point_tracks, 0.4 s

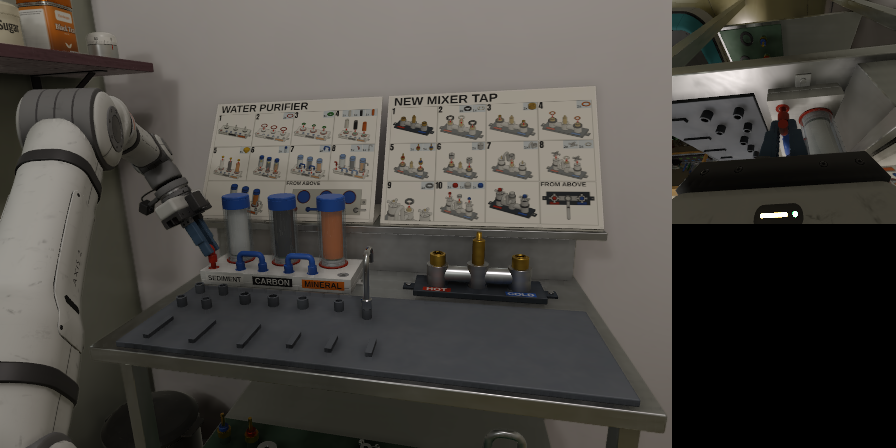R -263 50 924, 52 85 9, 26 -26 93, 12. Camera 343, -4 -97 -25
0: (177.1, 197.7, 0.913)
1: (204.5, 249.5, 0.909)
2: (212.6, 244.8, 0.939)

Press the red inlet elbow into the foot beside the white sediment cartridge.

0: (178.1, 204.8, 0.917)
1: (206.8, 255.5, 0.918)
2: (212.0, 252.3, 0.937)
